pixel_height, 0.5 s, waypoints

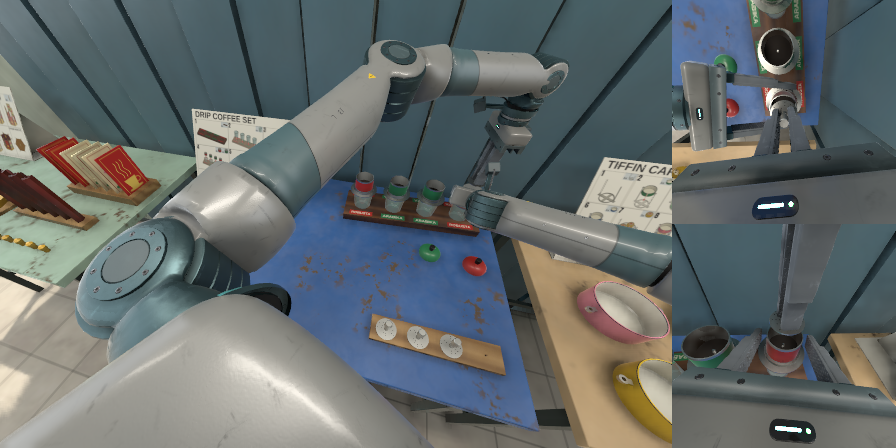R 420 469 535, 38 50 78, 90 0 -44, 79. L 418 409 533, 0 100 0, 14 0 99, 15. Base. Head 44 49. Camera 593, 0 75 66, 100 0 0

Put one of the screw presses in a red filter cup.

R469192124500500500469 L476180173500500500486 B500500500
